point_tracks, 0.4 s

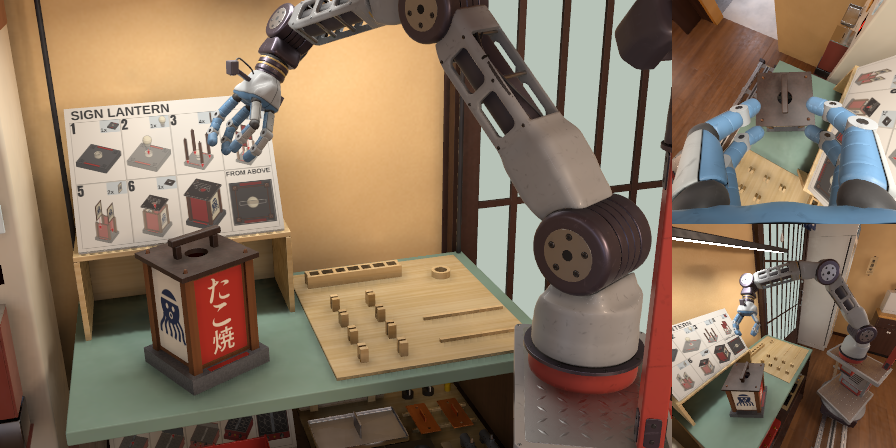R -194 -143 1530, -44 89 -12, -67 -24 70, 50, tips 18 -33 146, 18 33 147, -18 33 146, -18 -33 146. Base. Camera 1621, -3 -93 -36
0: (259.9, 89.3, 1.545)
1: (241.6, 149.0, 1.506)
2: (219.5, 142.3, 1.555)
3: (0.018, -0.033, 0.146)
4: (0.018, 0.033, 0.147)
5: (-0.018, 0.033, 0.146)
6: (-0.018, -0.033, 0.146)
base: (0.000, 0.000, 0.000)

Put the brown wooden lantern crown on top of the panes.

done
